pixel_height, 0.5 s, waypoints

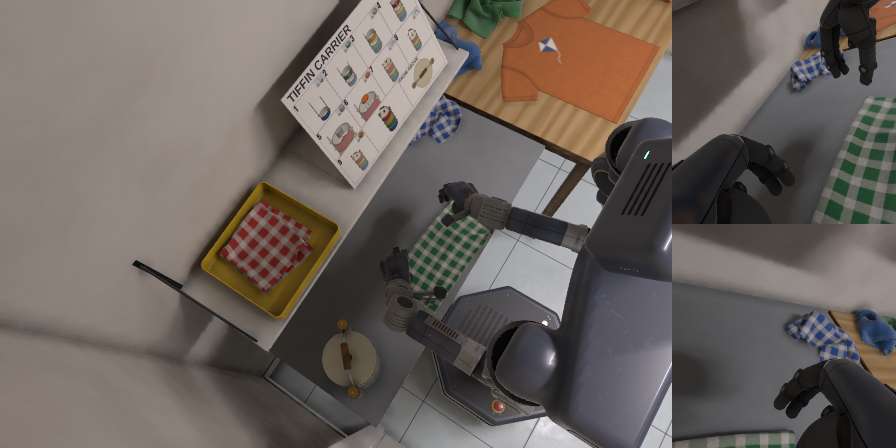R 146 1356 528, -17 99 -4, -31 -2 95, 43, tips 15 18 125, 24 76 126, 7 76 125, -10 40 66, -22 39 59. L 15 1366 359, 12 97 21, 18 18 -97, 42, tips 15 -19 124, 24 -75 125, 6 -75 125, -10 -40 66, -22 -39 59. Base. Camera 1484, -12 93 34, 99 13 0

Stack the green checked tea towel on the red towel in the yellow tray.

R453218128498524502501t500500500i500500500m500500500r500500500l500500500 L401259121495509498502t500501500i500499500m500500500r500500500l501499500 B500500500
